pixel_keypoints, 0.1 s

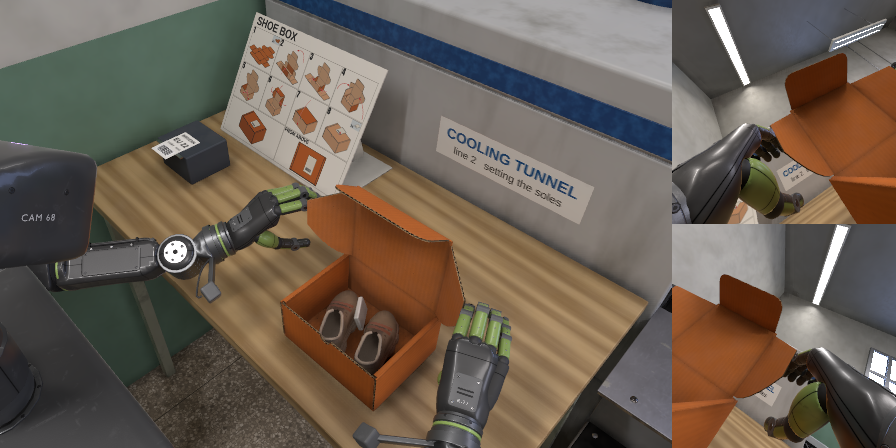R 184 157 769, 31 -26 92, 16 -93 -32, 60, tips 15 9 125, 20 84 125, 4 84 125, -12 85 121, -28 87 110. L -43 3 938, 86 10 50, -38 78 50, 60, tips 15 -9 124, 20 -85 125, 4 -84 125, -13 -85 122, -28 -87 110. Base. Camera 770, 0 -74 -67

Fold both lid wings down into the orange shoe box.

R607728502612698500624628503t500500500i503501500m500500500r500500500l500500500 L409499489466536490484482490t500500500i502500501m500500500r500500500l500500500 B500500500
